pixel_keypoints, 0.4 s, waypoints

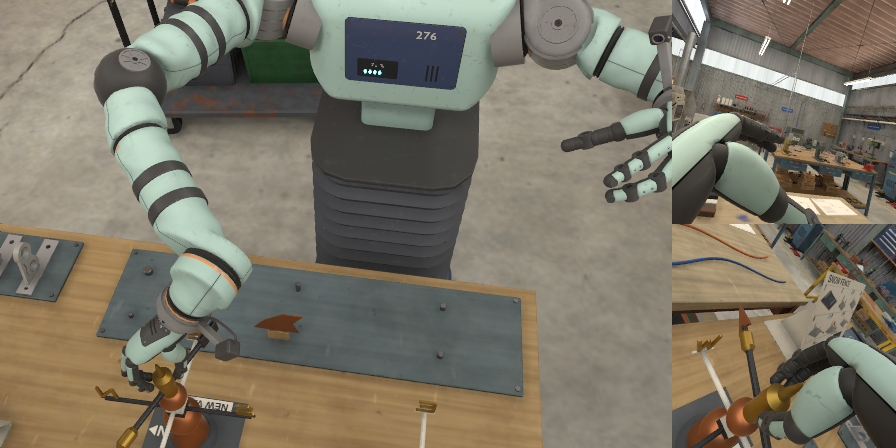R -227 200 831, 3 67 74, -97 21 -15, 25, tips 12 21 104, 21 58 106, 5 58 105. L 239 -57 591, -93 34 11, -7 -46 89, 81, tips 13 10 103, 18 -89 104, 3 -89 105. Base. Camera 997, 0 -61 -79

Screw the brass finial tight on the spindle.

R287634522343704512308746492t500494500i499505500m500506499 L869339500731380500777440500 B501500500
